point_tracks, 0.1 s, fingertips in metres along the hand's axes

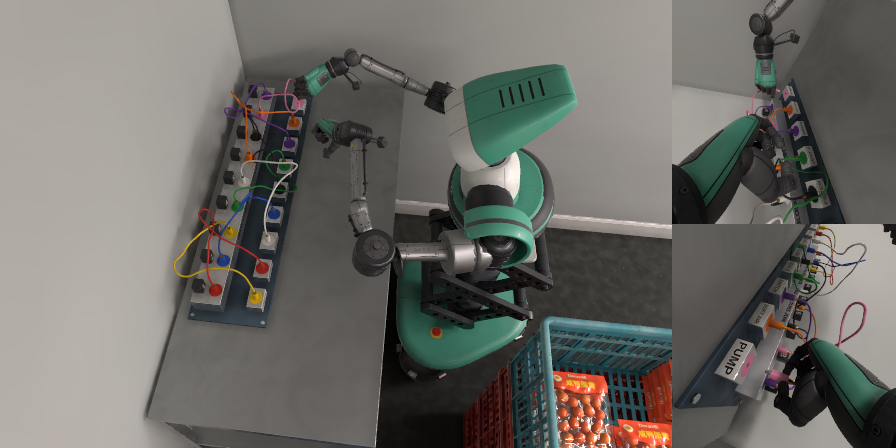R -139 -456 1814, -82 -3 57, -36 80 -48, 1, tips 17 35 106, 18 58 108, 6 45 62, -10 44 56, -22 42 50. L -41 -224 1582, -49 50 71, 12 85 -51, 11, tips 17 -29 106, 18 -65 108, 6 -44 74, -10 -40 66, -21 -39 59. Base. Camera 1412, -2 -52 -86
0: (322.7, 84.3, 1.746)
1: (295.3, 86.3, 1.819)
2: (292.8, 90.6, 1.809)
3 thumb: (0.017, 0.035, 0.106)
4 index: (0.018, 0.058, 0.108)
5 middle: (0.006, 0.045, 0.062)
6 ring: (-0.010, 0.044, 0.056)
7 little: (-0.022, 0.042, 0.050)
10: (341.3, 121.2, 1.496)
11: (321.8, 151.3, 1.574)
12: (320.7, 143.1, 1.590)
13 thumb: (0.017, -0.029, 0.106)
14 index: (0.018, -0.065, 0.108)
15 middle: (0.006, -0.044, 0.074)
16 ring: (-0.010, -0.040, 0.066)
17 little: (-0.021, -0.039, 0.059)
base: (0.000, 0.000, 0.000)

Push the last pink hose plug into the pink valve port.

0: (322.5, 85.1, 1.746)
1: (295.2, 87.0, 1.820)
2: (292.8, 91.0, 1.810)
3 thumb: (0.020, 0.054, 0.094)
4 index: (0.023, 0.037, 0.092)
5 middle: (0.006, 0.046, 0.061)
6 ring: (-0.010, 0.044, 0.054)
7 little: (-0.022, 0.043, 0.050)
10: (341.3, 121.2, 1.496)
11: (321.8, 151.2, 1.574)
12: (320.7, 143.0, 1.590)
13 thumb: (0.017, -0.028, 0.106)
14 index: (0.017, -0.066, 0.107)
16 ring: (-0.010, -0.040, 0.065)
